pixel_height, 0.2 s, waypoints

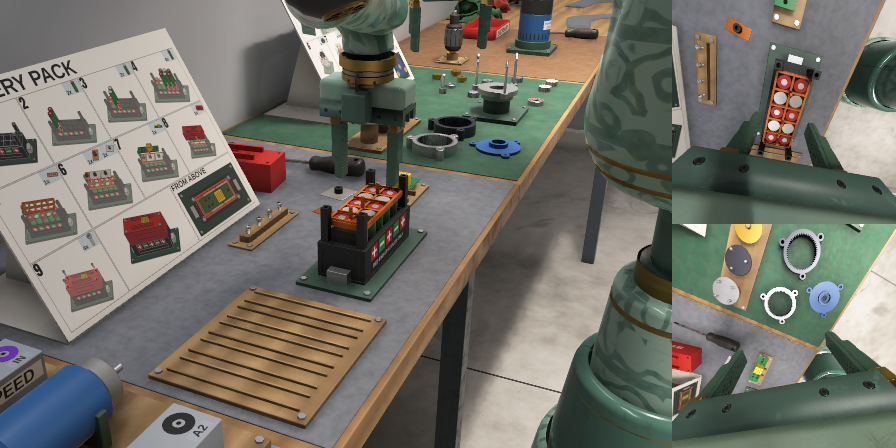R 193 263 1294, 0 100 0, 98 0 20, 110. L 39 347 900, 0 100 1, 91 0 -42, 60. Base. Camera 467, 0 42 91, 100 0 0

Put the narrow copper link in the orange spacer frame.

R448042204 L358144147499496500500 B500500500
